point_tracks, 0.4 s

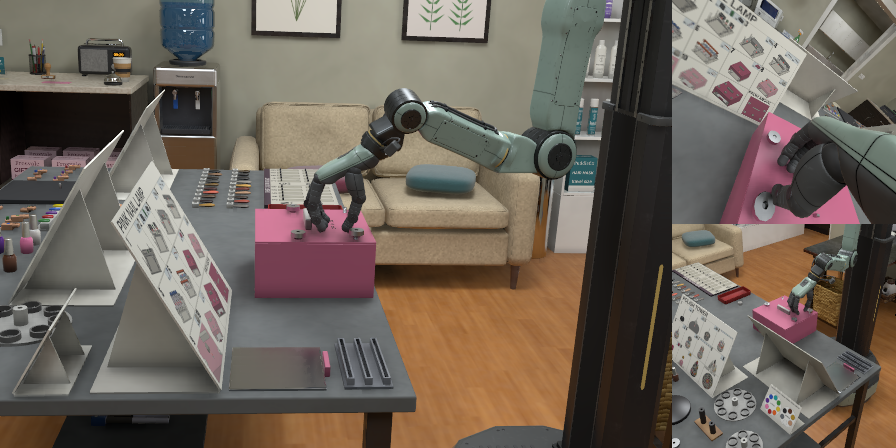R -1 -1 1593, -4 96 27, -98 -8 16, 29, tips 17 35 148, 27 83 150, 5 83 150, -16 83 145. Base. Camera 577, 4 -96 -27
0: (337.1, 163.5, 1.561)
1: (346.8, 223.8, 1.589)
2: (322.6, 221.7, 1.597)
3: (0.017, 0.035, 0.148)
4: (0.027, 0.083, 0.150)
5: (0.005, 0.083, 0.150)
6: (-0.016, 0.083, 0.145)
base: (0.000, 0.000, 0.000)

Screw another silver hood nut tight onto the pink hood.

0: (344.5, 163.6, 1.566)
1: (356.7, 223.9, 1.594)
2: (327.3, 221.4, 1.603)
3: (0.019, 0.024, 0.149)
5: (0.005, 0.084, 0.150)
base: (0.000, 0.000, 0.001)
